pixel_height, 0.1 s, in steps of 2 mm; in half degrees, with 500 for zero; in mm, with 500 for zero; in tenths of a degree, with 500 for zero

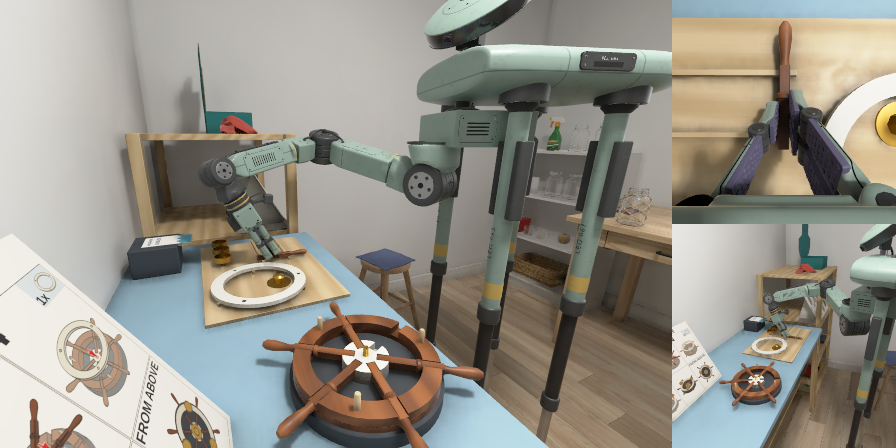R -182 303 797, 43 88 19, 40 0 -91, 11. Base. Camera 1144, 0 28 96, 100 0 0

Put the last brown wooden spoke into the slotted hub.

R269244427500500500495 B500500500
